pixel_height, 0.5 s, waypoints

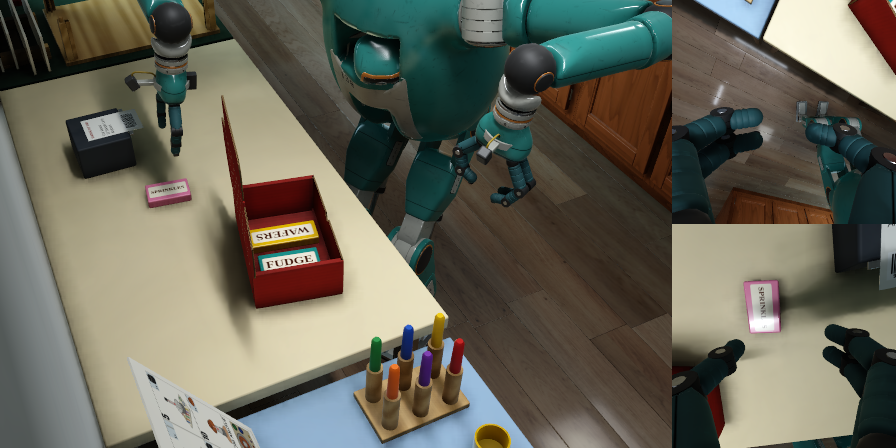R -314 915 1267, -12 99 -4, -31 0 95, 76, tips 0 -47 146, 12 46 146, -12 46 146. L 245 828 996, -15 99 4, -77 -14 62, 36, tips 0 27 130, 12 -26 131, -12 -26 130. Base. Camera 1039, 0 67 74, 100 -1 0

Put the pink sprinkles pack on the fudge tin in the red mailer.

R161149115499500501501t500499500i500500500m500500500 L483189211500500500501t500500500i500500500m500500501 B500500500
